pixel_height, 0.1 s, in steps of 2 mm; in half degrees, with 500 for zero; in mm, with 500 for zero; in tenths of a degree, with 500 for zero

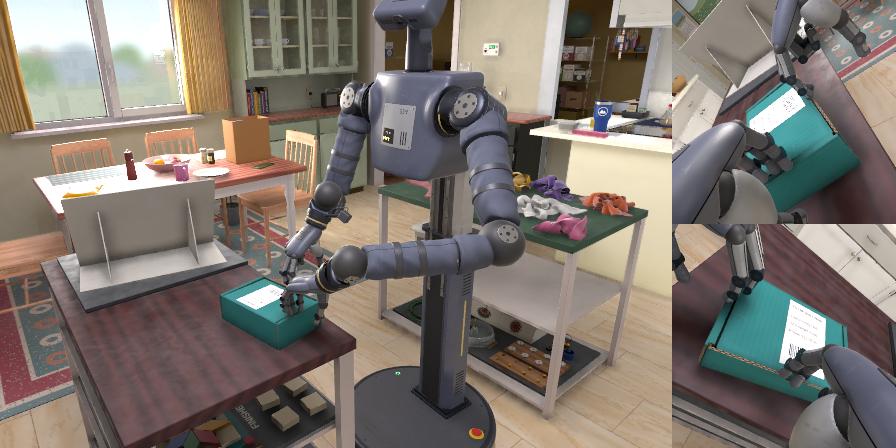R -89 564 1139, 10 99 5, -83 11 -54, 76, tips 15 2 124, 24 94 125, 6 92 125, -10 40 66, -21 39 60. L -79 570 970, -16 98 13, 72 21 -66, 43, tips 15 -19 124, 21 -73 126, 4 -79 127, -12 -75 122, -27 -77 109. Base. Camera 1468, -1 34 94, 100 2 0

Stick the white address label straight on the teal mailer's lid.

R306278450502500499499t500500500i498496501m500500500r500500500l500500500 L307317444498500497484t500500500i500499499m500512498r500500500l500500500 B500500500
